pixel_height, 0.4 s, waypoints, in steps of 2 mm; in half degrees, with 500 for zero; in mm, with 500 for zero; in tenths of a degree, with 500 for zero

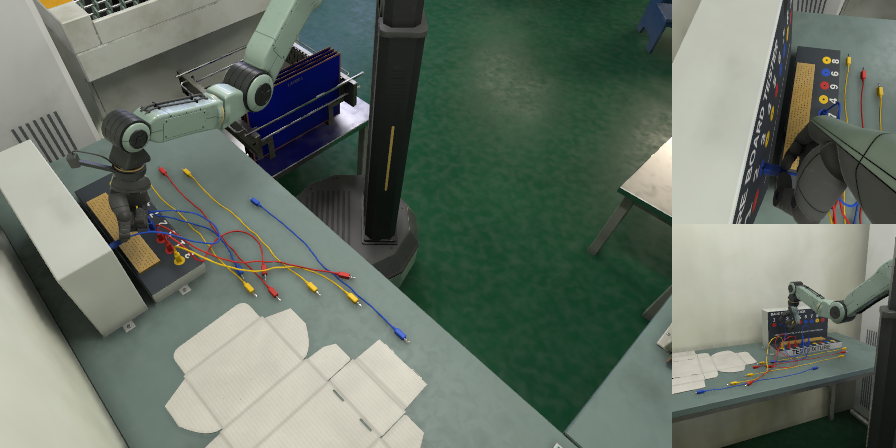R -469 853 640, 2 67 -74, -34 70 63, 0, tips 21 43 129, 24 67 132, 8 52 81, -13 49 72. Base. Camera 1761, 0 78 63, 100 0 0

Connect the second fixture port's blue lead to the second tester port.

R116247454500500501501t507531479i508470476m500501496r500502496 B500500500
